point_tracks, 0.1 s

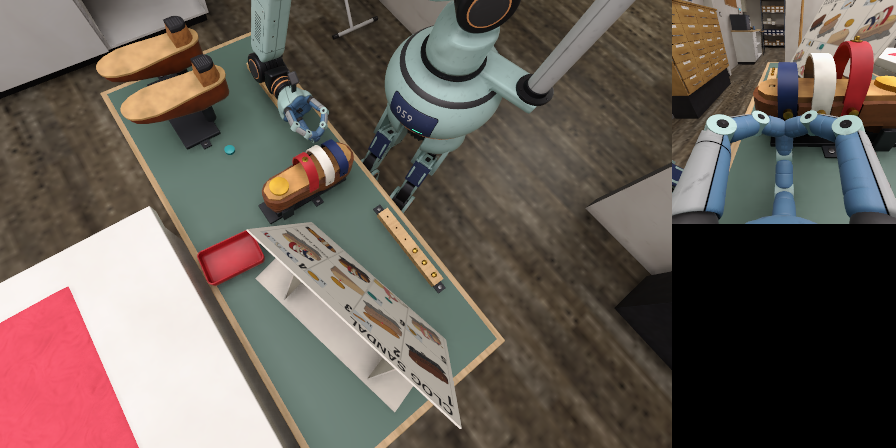R -43 -218 781, 56 81 -18, -77 59 25, 0, tips 0 -6 133, 5 4 132, -7 4 133. Base. Camera 746, 7 -34 -94
0: (291.9, 100.7, 0.802)
1: (320.8, 133.4, 0.778)
2: (314.8, 138.7, 0.783)
3: (0.000, -0.006, 0.133)
4: (0.005, 0.004, 0.132)
5: (-0.007, 0.004, 0.133)
base: (0.000, 0.000, 0.000)

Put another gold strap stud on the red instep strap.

0: (291.8, 99.6, 0.798)
1: (321.1, 132.4, 0.775)
2: (315.0, 137.7, 0.780)
3: (0.000, -0.005, 0.132)
4: (0.003, 0.003, 0.131)
5: (-0.004, 0.002, 0.131)
